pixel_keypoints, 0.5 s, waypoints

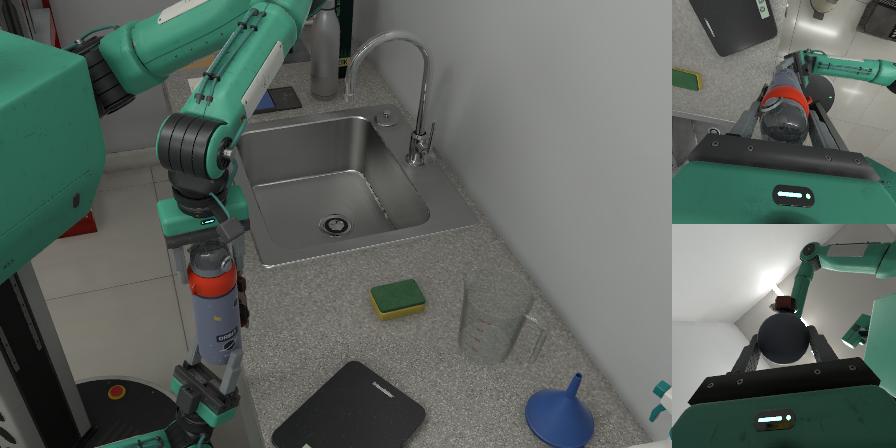R -184 189 1062, 31 -88 -36, -74 -46 48, 67. L -177 61 953, -3 74 67, -93 22 -29, 68. Camera 1911, 4 -75 -66

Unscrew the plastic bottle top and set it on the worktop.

R365766499399696502367657498 L366464500368591482383533516
